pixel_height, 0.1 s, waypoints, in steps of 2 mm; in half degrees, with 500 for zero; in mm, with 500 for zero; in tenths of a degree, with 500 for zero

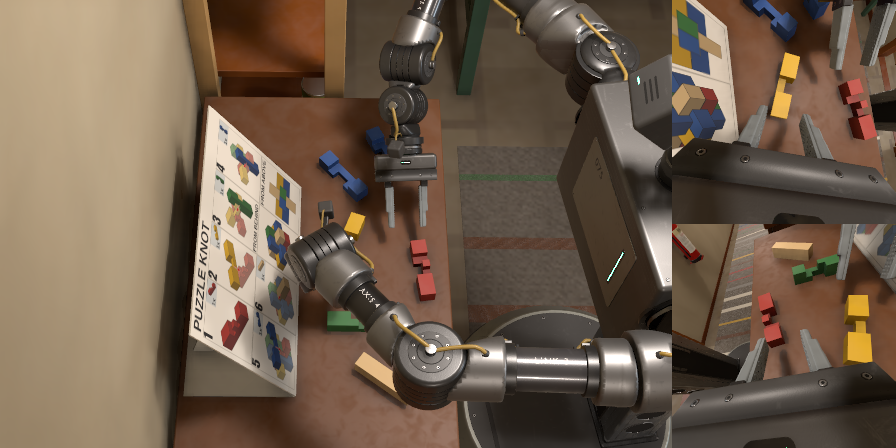R 146 1564 899, 5 58 -82, -100 5 -2, 46. L 21 1553 819, 20 84 50, 94 -3 -33, 46. Base. Camera 2440, 1 87 50, 100 -1 0

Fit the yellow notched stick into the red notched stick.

R414225437497487505500 L336253441496502504500 B500500500
